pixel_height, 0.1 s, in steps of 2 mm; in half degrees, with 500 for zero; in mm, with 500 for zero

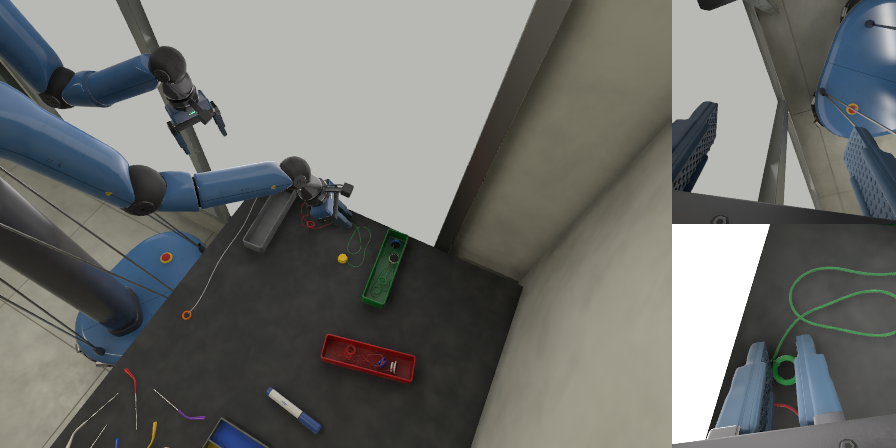R 19 932 577, 53 85 -3, -6 1 -100, 21. L -346 801 742, 7 100 -2, -84 5 -55, 94. Camera 1750, -1 86 52, 100 1 0

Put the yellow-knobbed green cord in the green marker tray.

R344216417501500501491 L203138474
